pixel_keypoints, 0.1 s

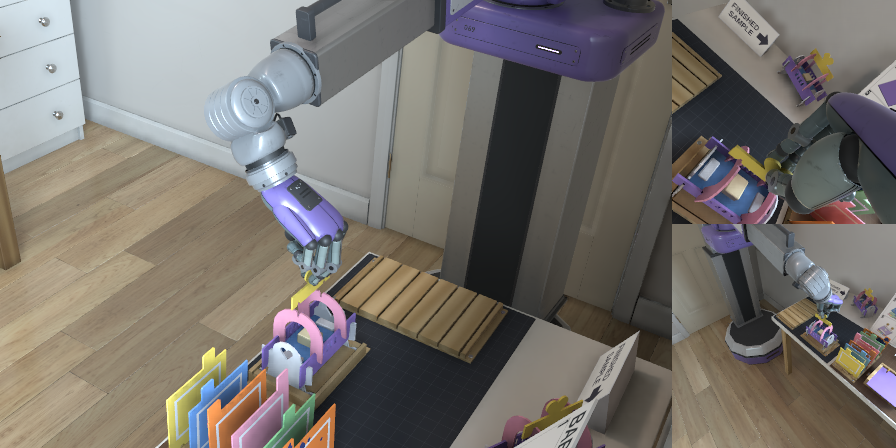R -29 61 1038, -9 84 54, 87 33 -37, 1, tips 15 38 122, 24 55 121, 7 54 123, -8 31 75, -18 32 67. Camera 1494, 5 -84 -54

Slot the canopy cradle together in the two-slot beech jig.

R486448504471566499482573500t500502499i500499500m500498499r500500499l500500501
